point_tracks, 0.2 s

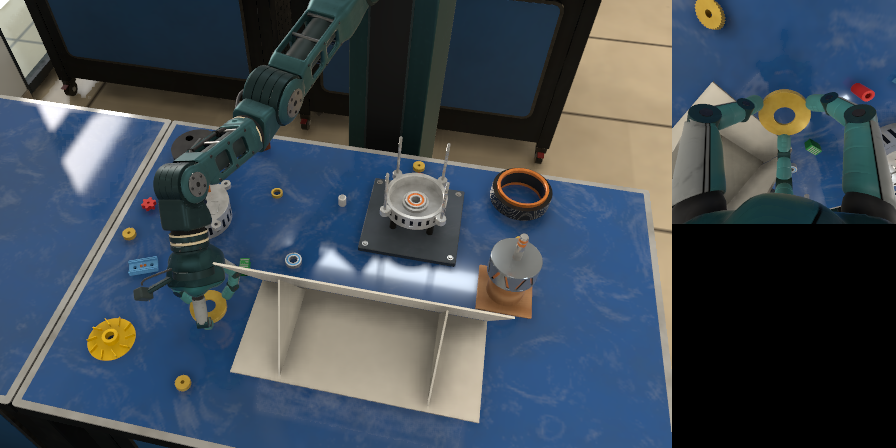R -223 140 1077, 1 63 78, -13 -77 62, 57, tips 0 -36 151, 32 19 152, -32 18 151. Base. Camera 981, -1 -63 -78
0: (193.8, 263.5, 0.984)
1: (206.8, 322.7, 1.053)
2: (206.7, 284.9, 1.101)
3: (0.000, -0.036, 0.151)
4: (0.032, 0.019, 0.152)
5: (-0.032, 0.018, 0.151)
base: (0.000, 0.000, 0.000)

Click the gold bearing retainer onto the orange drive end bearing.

0: (191.3, 254.0, 0.965)
1: (204.7, 311.1, 1.039)
2: (204.7, 280.4, 1.078)
3: (0.000, -0.017, 0.145)
4: (0.007, 0.004, 0.141)
5: (-0.008, 0.004, 0.142)
